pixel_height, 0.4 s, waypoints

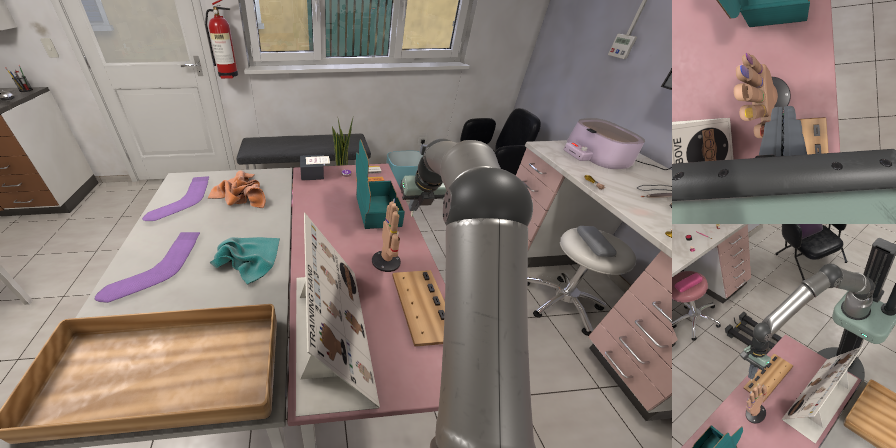R 224 530 762, -6 91 42, 99 3 10, 0. Camera 793, 0 62 79, 100 0 0

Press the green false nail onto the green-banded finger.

R398194283500500500500
